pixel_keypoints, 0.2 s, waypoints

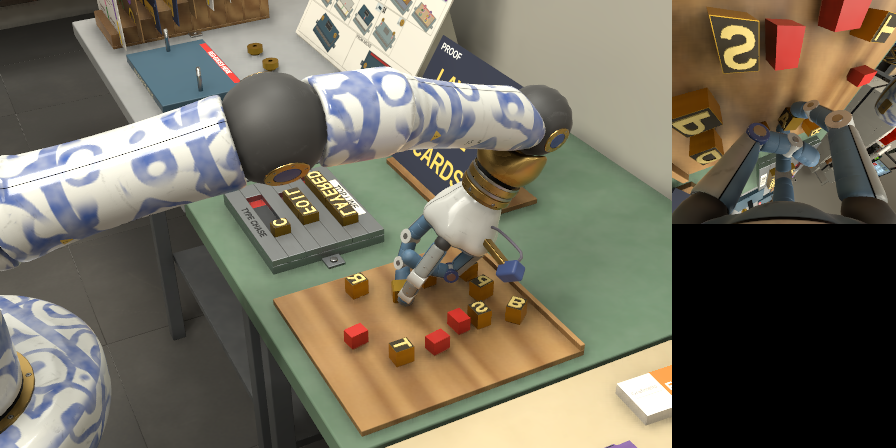R 91 77 1117, -48 74 47, -88 -39 -28, 27, tips 0 28 103, 16 8 147, -17 8 147. Base. Camera 689, -4 -84 -54

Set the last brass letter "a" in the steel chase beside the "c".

R631479499588600497565585501t500500500i488498495m512497495 B500500500
